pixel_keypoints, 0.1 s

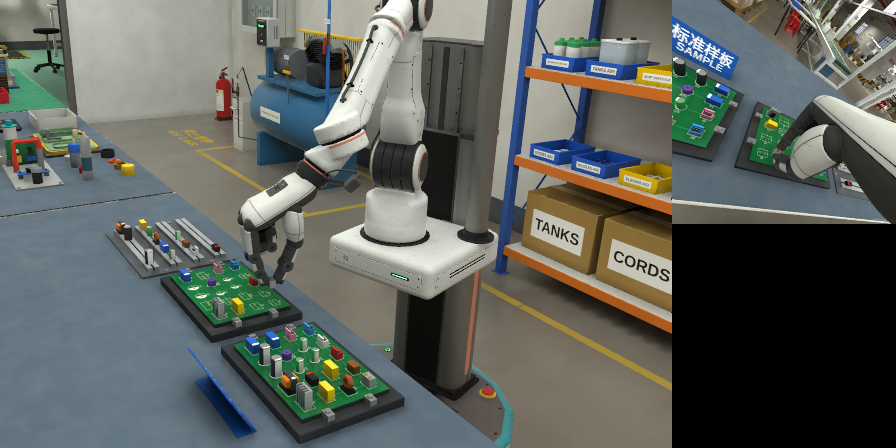R -124 96 1276, -6 93 36, -95 6 -31, 0, tips 21 50 176, 23 77 179, 9 64 89, -15 61 79, -31 59 72. Base. Camera 605, 3 -94 -35

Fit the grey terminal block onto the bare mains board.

R438494492443584492431586488t501518494i503481493m500499500r500500500l501500500 B500500500
